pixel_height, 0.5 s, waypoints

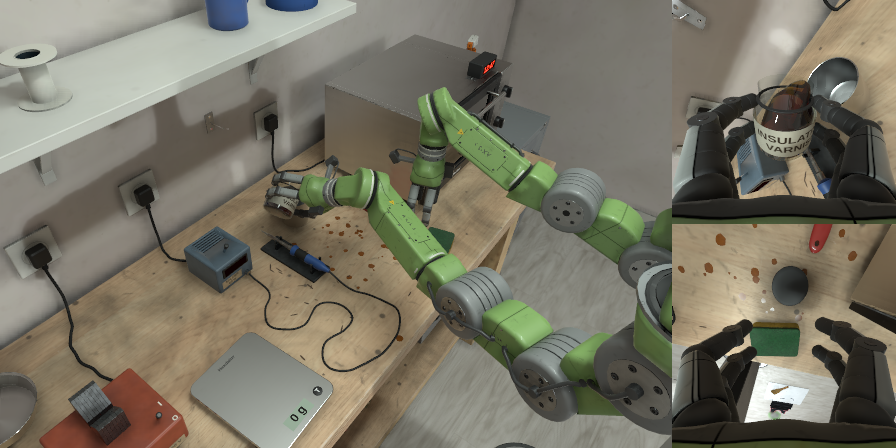R 212 758 907, 0 100 0, 35 0 94, 69, tips 18 -42 146, 18 43 146, -18 43 147, -18 -43 146. L -107 742 923, -72 48 50, 64 74 21, 57, tips 19 37 146, 18 -36 146, -18 -39 146, -18 41 146. Camera 865, 1 67 75, 100 -1 0

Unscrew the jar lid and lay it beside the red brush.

R422207107500500499501t500500500i500500500m500500500r500500500 L285192131468499513485t500495499i501507499m501513498r501486498
